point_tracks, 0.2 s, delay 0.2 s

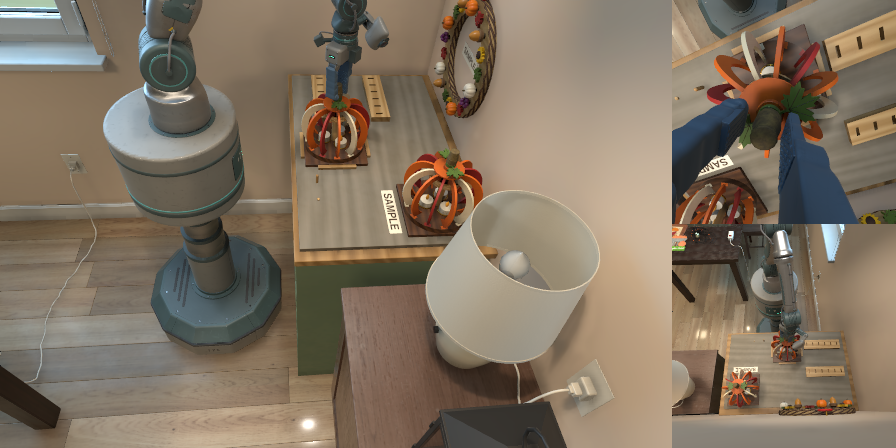R 15 -386 1246, -6 64 77, 55 -62 56, 37. Base. Camera 1755, 6 -63 -77
0: (343.4, 48.1, 1.154)
1: (334.8, 92.3, 1.230)
2: (345.6, 83.3, 1.262)
base: (0.000, 0.000, 0.000)

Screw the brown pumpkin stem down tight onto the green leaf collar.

0: (337.9, 47.8, 1.154)
1: (338.5, 93.0, 1.230)
2: (332.3, 81.8, 1.263)
